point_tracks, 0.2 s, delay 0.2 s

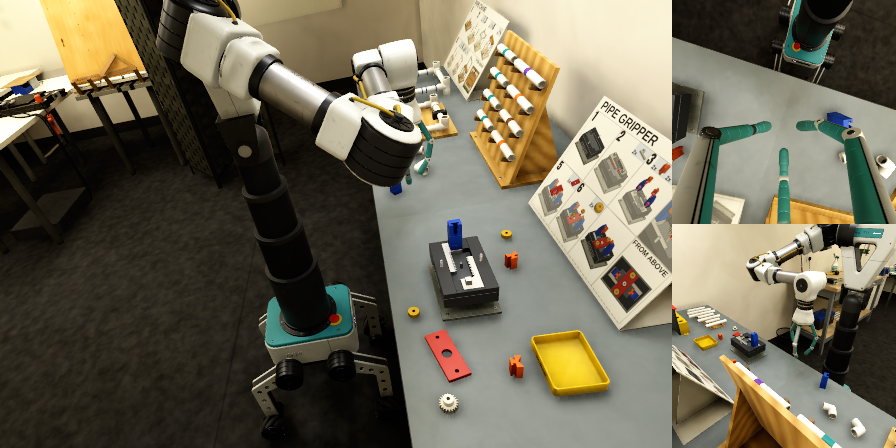R 190 -129 1129, 18 78 60, 20 -63 75, 44, tips 0 -29 200, 25 14 200, -25 14 200. Base. Camera 740, -19 -78 -59
0: (404.8, 130.6, 1.056)
1: (408.0, 179.7, 1.105)
2: (409.8, 166.2, 1.153)
3: (0.000, -0.029, 0.200)
4: (0.025, 0.014, 0.200)
5: (-0.025, 0.014, 0.200)
base: (0.000, 0.000, 0.000)

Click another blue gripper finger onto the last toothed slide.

0: (388.8, 121.9, 1.152)
1: (394.3, 167.4, 1.199)
2: (393.7, 155.7, 1.249)
4: (0.024, 0.014, 0.199)
5: (-0.024, 0.013, 0.199)
